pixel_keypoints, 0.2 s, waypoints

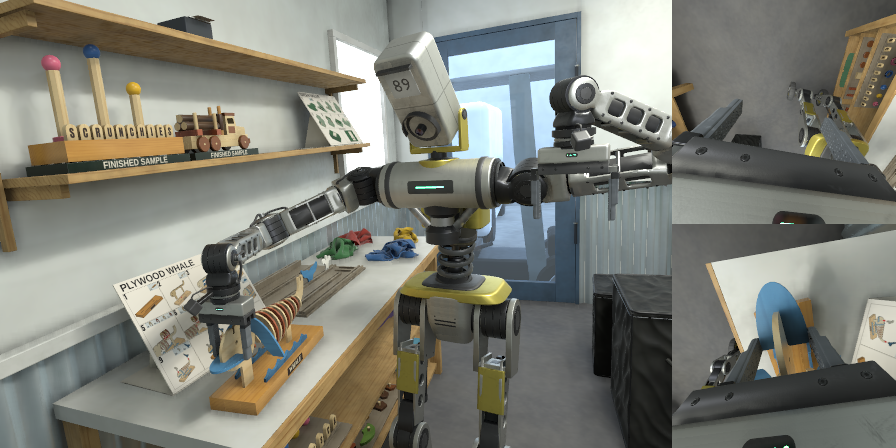R -224 276 966, 8 98 18, -94 2 33, 64. L 434 -21 821, 9 98 18, -83 -3 55, 110. Base. Camera 553, -9 -98 -18

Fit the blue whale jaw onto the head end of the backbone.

R392607511414687512384683509 L734383500
